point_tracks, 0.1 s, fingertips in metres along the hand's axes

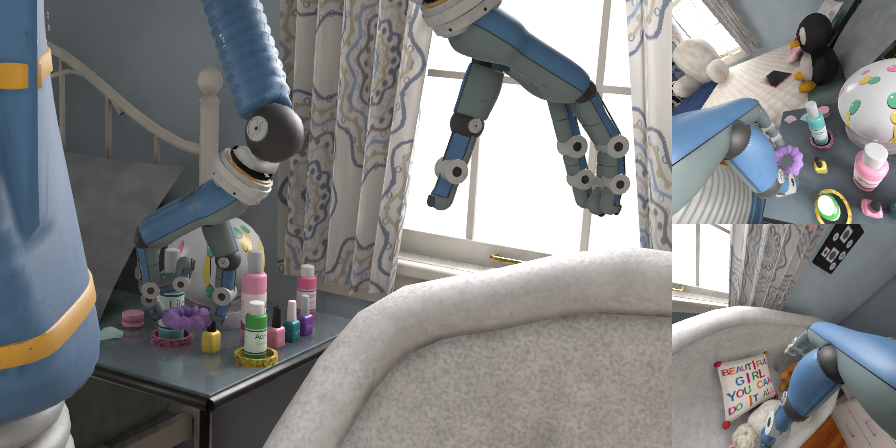R 211 -37 1291, -5 98 21, 97 0 24, 154, tips 26 -17 196, 37 167 199, 7 168 200, -22 168 194. L -224 123 1674, 0 95 33, 100 3 -9, 42, tips 26 -28 198, 26 -121 200, 11 -70 117, -18 -65 104. Camera 585, 5 -98 -22
0: (525.7, 86.9, 1.265)
1: (445.9, 190.5, 1.270)
2: (585.7, 190.8, 1.311)
3 thumb: (0.026, -0.017, 0.196)
4 index: (0.037, 0.167, 0.199)
5 middle: (0.007, 0.168, 0.200)
6 ring: (-0.022, 0.168, 0.194)
10: (182.1, 229.7, 1.635)
11: (206.2, 305.8, 1.671)
12: (165.8, 304.4, 1.677)
13 thumb: (0.026, -0.028, 0.198)
14 index: (0.026, -0.121, 0.200)
15 middle: (0.011, -0.070, 0.117)
16 ring: (-0.018, -0.065, 0.104)

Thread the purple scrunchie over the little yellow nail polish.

0: (525.6, 87.0, 1.265)
1: (445.9, 190.6, 1.270)
2: (585.8, 190.9, 1.311)
10: (190.8, 218.5, 1.647)
11: (212.6, 293.2, 1.689)
12: (172.6, 293.4, 1.685)
13 thumb: (0.026, -0.029, 0.198)
14 index: (0.026, -0.119, 0.200)
